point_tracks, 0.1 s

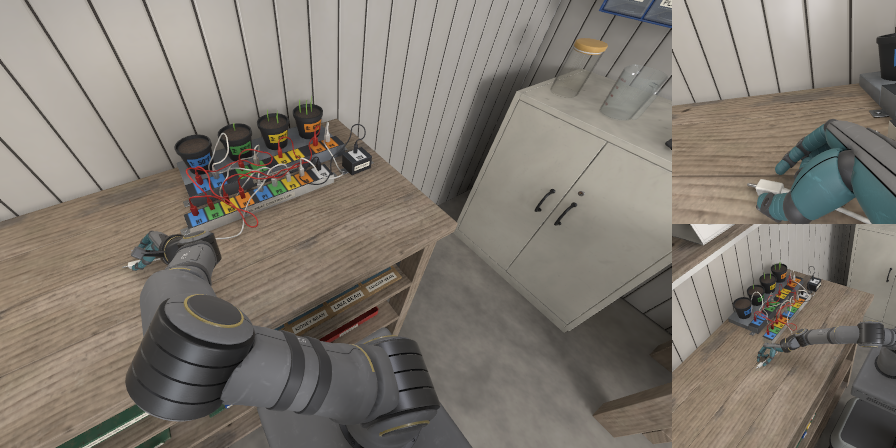R -440 79 661, -77 58 25, -33 -71 62, 13, tips 13 21 105, 13 57 105, 5 37 62. Base. Head -30 49. Camera 569, 0 -66 -75
0: (170.9, 227.6, 0.631)
1: (135.8, 264.7, 0.651)
2: (137.2, 252.9, 0.672)
3: (0.013, 0.021, 0.105)
4: (0.013, 0.057, 0.105)
5: (0.005, 0.037, 0.062)
base: (0.000, 0.000, 0.000)
head: (-0.532, 0.849)

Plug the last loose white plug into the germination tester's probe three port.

0: (173.3, 231.2, 0.640)
1: (137.8, 267.2, 0.659)
2: (139.1, 255.4, 0.680)
3: (0.013, 0.020, 0.104)
4: (0.013, 0.058, 0.105)
